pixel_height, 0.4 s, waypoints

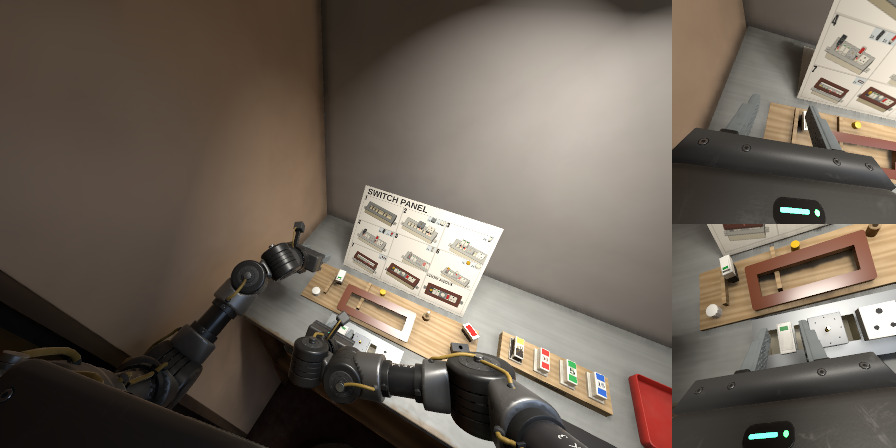R 16 721 316, 34 71 62, 87 1 -49, 41. L -58 648 530, 36 65 67, 88 0 -47, 64. Base. Camera 793, 0 70 71, 100 0 0

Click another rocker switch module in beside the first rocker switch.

R381321083510463519500 L336252137481551514500 B500500500
